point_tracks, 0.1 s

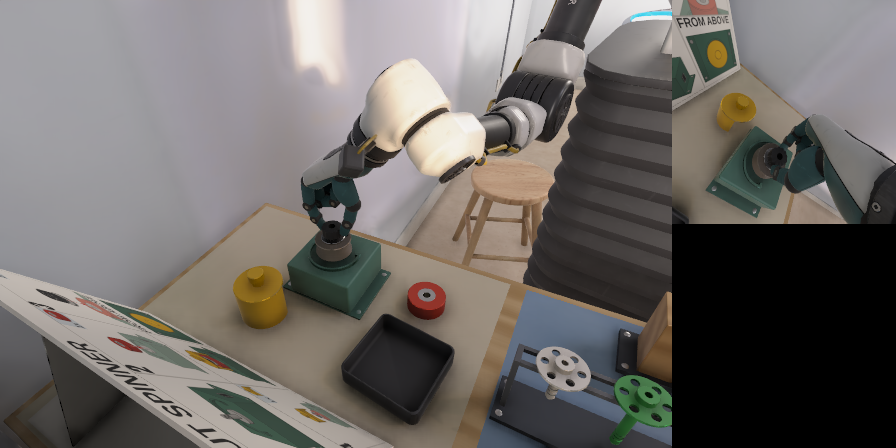R -4 1 604, 8 79 61, -87 -24 43, 12, tips 17 28 124, 17 65 125, 7 44 64, -9 41 57, -21 40 52. Base. Camera 486, -8 -79 -61
0: (324.1, 151.6, 0.530)
1: (341.5, 226.0, 0.597)
2: (323.2, 220.9, 0.611)
3: (0.017, 0.028, 0.124)
4: (0.017, 0.065, 0.125)
5: (0.007, 0.044, 0.064)
6: (-0.009, 0.041, 0.057)
7: (-0.021, 0.040, 0.052)
base: (0.000, 0.000, 0.000)

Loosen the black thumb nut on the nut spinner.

0: (322.2, 152.6, 0.528)
1: (336.6, 224.2, 0.601)
2: (323.2, 225.0, 0.602)
3: (0.018, 0.058, 0.112)
4: (0.020, 0.036, 0.112)
5: (0.007, 0.045, 0.063)
6: (-0.010, 0.042, 0.057)
7: (-0.021, 0.041, 0.051)
